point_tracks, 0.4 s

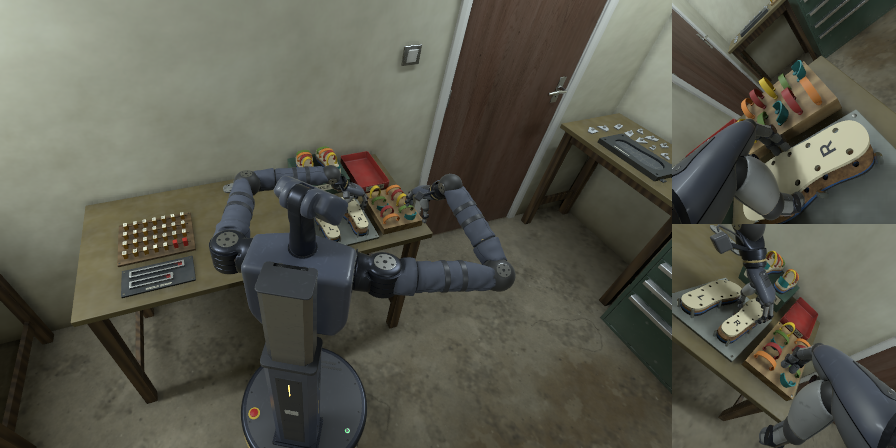R 296 -47 1454, -3 71 70, -44 -64 63, 82, tips 15 -2 124, 24 95 125, 6 95 125, -10 41 66, -21 39 59. L 77 -65 1651, -3 71 71, -91 27 -31, 56, tips 15 -10 124, 24 -80 125, 6 -83 125, -10 -42 57, -22 -41 52. Base. Camera 1143, 4 -71 -70
0: (422.0, 184.6, 1.370)
1: (423.8, 219.0, 1.422)
2: (408.1, 201.6, 1.486)
3: (0.015, -0.002, 0.124)
4: (0.024, 0.095, 0.125)
5: (0.006, 0.095, 0.125)
6: (-0.010, 0.041, 0.066)
7: (-0.021, 0.039, 0.059)
10: (355.3, 184.9, 1.567)
11: (345.3, 209.7, 1.640)
12: (361.7, 204.9, 1.663)
13: (0.015, -0.010, 0.124)
14: (0.024, -0.080, 0.125)
15: (0.006, -0.083, 0.125)
16: (-0.010, -0.042, 0.057)
17: (-0.022, -0.041, 0.052)
base: (0.000, 0.000, 0.000)

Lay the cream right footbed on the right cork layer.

0: (421.9, 184.6, 1.370)
1: (423.8, 218.9, 1.422)
2: (408.1, 201.6, 1.486)
4: (0.023, 0.095, 0.125)
5: (0.006, 0.096, 0.125)
6: (-0.010, 0.040, 0.066)
10: (354.4, 187.1, 1.577)
11: (346.0, 211.1, 1.653)
12: (359.3, 207.4, 1.671)
13: (0.016, -0.017, 0.124)
14: (0.024, -0.077, 0.125)
15: (0.006, -0.079, 0.125)
16: (-0.011, -0.042, 0.057)
17: (-0.021, -0.041, 0.053)
